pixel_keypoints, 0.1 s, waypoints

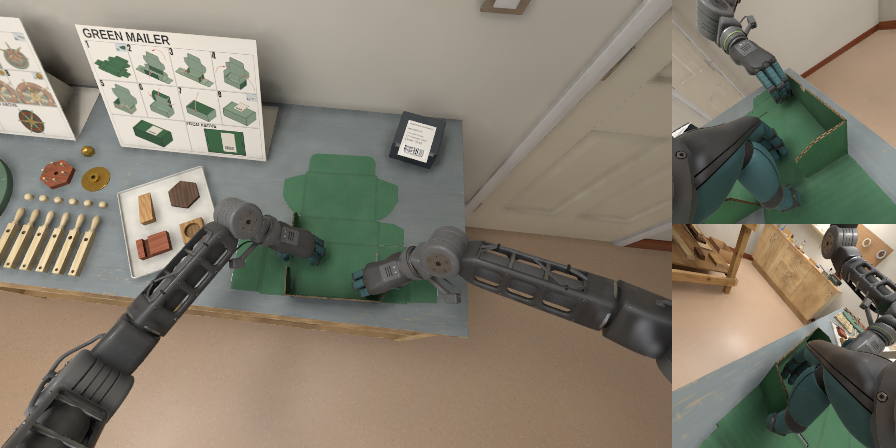R 99 143 760, 2 28 96, -97 24 -5, 52, tips 16 13 124, 21 80 125, 4 80 126, -13 81 121. L -88 86 803, -2 39 92, -100 -7 1, 53, tips 15 -13 125, 21 -80 125, 4 -81 125, -12 -81 122. Base. Head 0 69. Camera 1618, 0 -36 -93

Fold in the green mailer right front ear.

R519573504533589498499593500t498500500i500500500m500500500r500500500 L459531516445554511478557514t500500500i500499500m499491504r500500500 B500500500 E501500
